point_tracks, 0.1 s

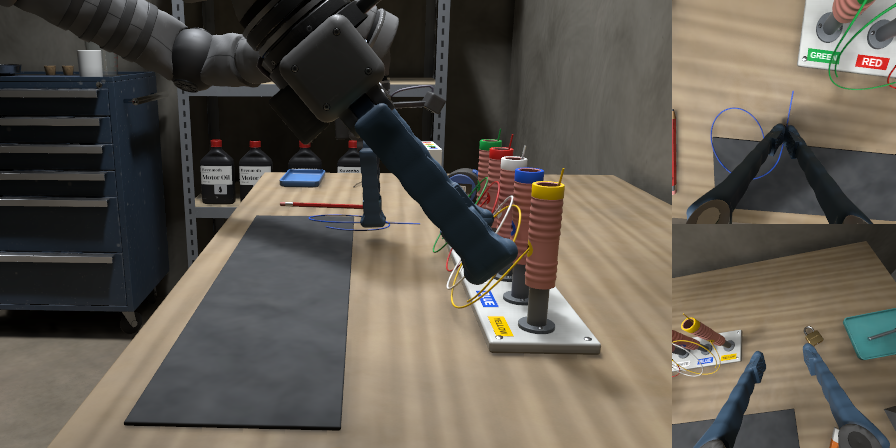R 90 7 432, 64 75 17, -4 26 -97, 60. L 53 -9 937, 6 96 26, -10 26 -96, 0. Camera 270, 0 -97 -26
0: (354.7, 90.9, 0.411)
1: (462.7, 218.3, 0.470)
2: (481.8, 251.6, 0.393)
10: (367.9, 132.5, 0.906)
11: (371.7, 218.4, 0.927)
12: (372.4, 214.8, 0.946)

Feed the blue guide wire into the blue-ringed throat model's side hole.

0: (355.0, 91.0, 0.411)
1: (462.9, 218.1, 0.470)
2: (482.1, 251.7, 0.393)
10: (366.0, 131.3, 0.845)
11: (381.2, 222.1, 0.866)
12: (381.5, 218.2, 0.885)
